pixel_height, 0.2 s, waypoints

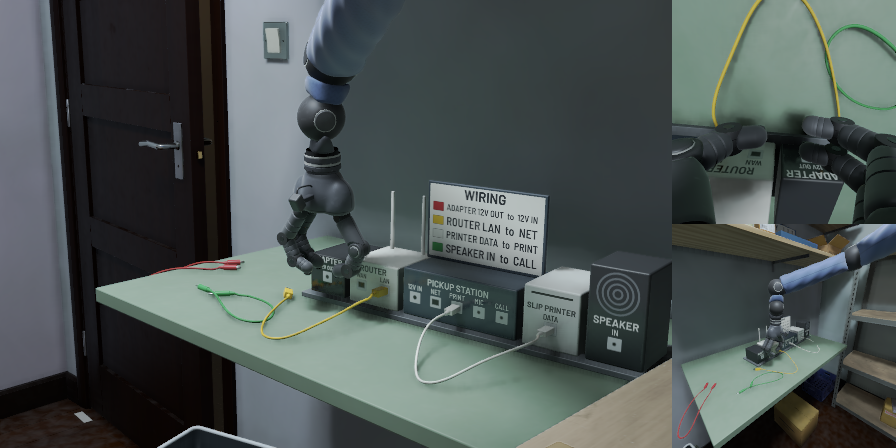R -18 402 1398, 2 100 8, -80 -3 60, 34, tips 0 -29 159, 15 28 160, -15 27 160. Base. Camera 474, 0 22 98, 100 0 0

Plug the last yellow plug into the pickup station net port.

R299269064494496501499t500500500i500499500m500500500 B500500500
